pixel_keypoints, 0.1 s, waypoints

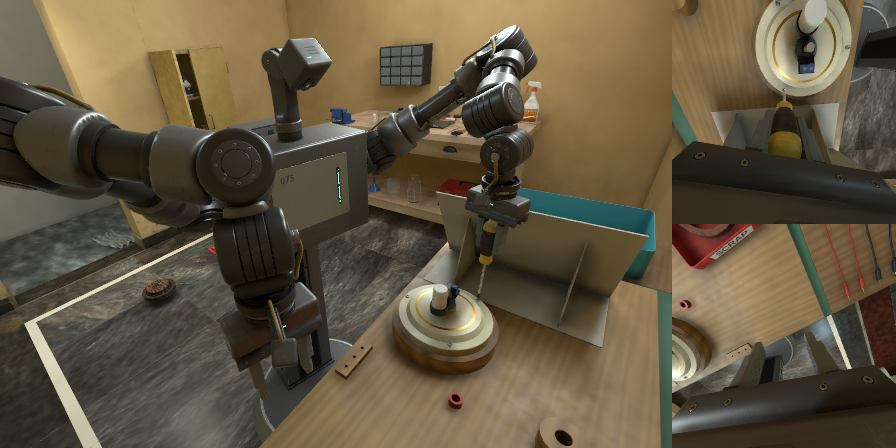R -70 205 442, 8 88 47, -82 32 -47, 56. L 332 45 705, 7 87 48, -54 -37 75, 29. Base. Camera 634, -7 -87 -48

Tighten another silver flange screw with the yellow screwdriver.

R432625499 L659454502645528484655531520 B500500500
